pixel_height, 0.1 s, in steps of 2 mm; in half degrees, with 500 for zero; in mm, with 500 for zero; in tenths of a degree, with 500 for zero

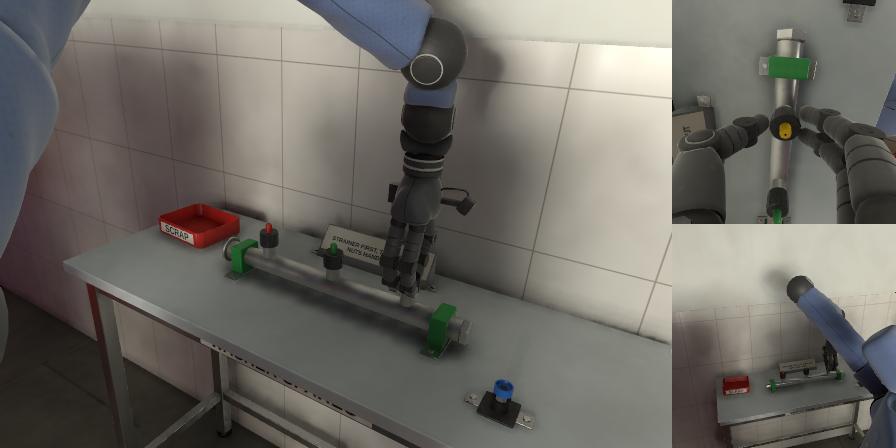R 138 389 697, -1 100 0, -51 -1 -86, 36, tips 0 -30 176, 15 28 178, -15 29 178. Base. Camera 1293, 1 40 92, 100 -4 0

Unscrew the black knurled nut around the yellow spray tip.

R409274452500550500501t500500500i500500500m500500500 B500500500
